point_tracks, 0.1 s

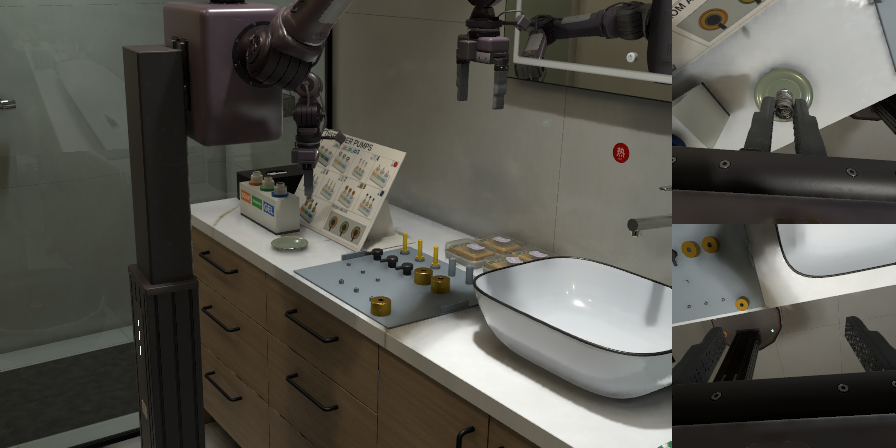R 283 -246 1658, 0 96 29, 44 26 -86, 110. L -74 -93 2300, 0 96 29, -8 29 -95, 17. Base. Camera 746, 0 -96 -29
0: (482.1, 35.4, 1.623)
1: (460.1, 93.4, 1.713)
2: (498.7, 102.4, 1.602)
10: (307.5, 145.7, 2.265)
11: (307.2, 190.7, 2.283)
12: (308.6, 187.3, 2.318)
base: (0.000, 0.000, 0.000)

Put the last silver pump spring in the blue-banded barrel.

0: (482.1, 35.4, 1.623)
1: (460.2, 93.4, 1.713)
2: (498.8, 102.4, 1.602)
10: (297.8, 137.6, 2.304)
11: (297.4, 181.8, 2.323)
12: (298.9, 178.7, 2.356)
